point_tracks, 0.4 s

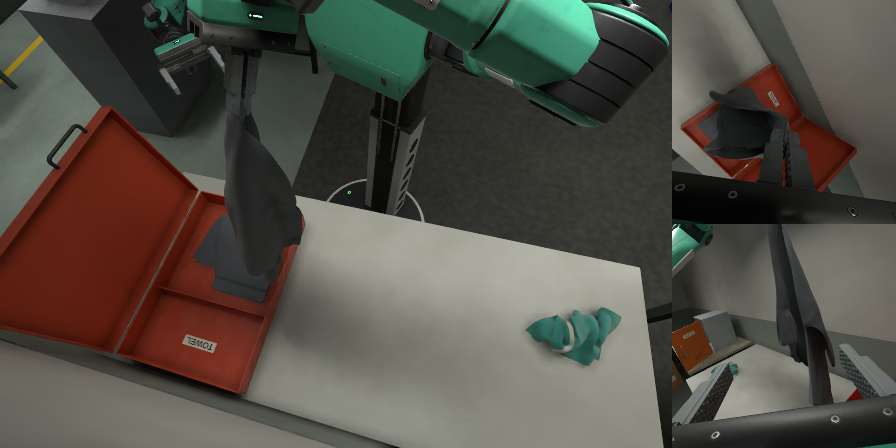R -320 -343 802, 56 75 -35, -83 52 -21, 110. L -125 -154 440, -25 76 60, -78 22 -59, 4. Base. Camera 1944, -4 -45 -89
0: (177.7, 46.8, 0.844)
1: (223.1, 64.4, 0.815)
2: (172.6, 88.3, 0.788)
10: (246.0, -5.7, 0.368)
11: (228.6, 102.9, 0.433)
12: (246.3, 102.8, 0.447)
base: (0.000, 0.000, 0.000)

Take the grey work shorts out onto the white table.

0: (180.6, 46.2, 0.839)
1: (226.4, 64.1, 0.811)
2: (175.7, 88.0, 0.784)
10: (256.3, -5.5, 0.365)
11: (238.0, 103.7, 0.431)
12: (252.6, 103.6, 0.443)
base: (-0.058, 0.086, 0.184)
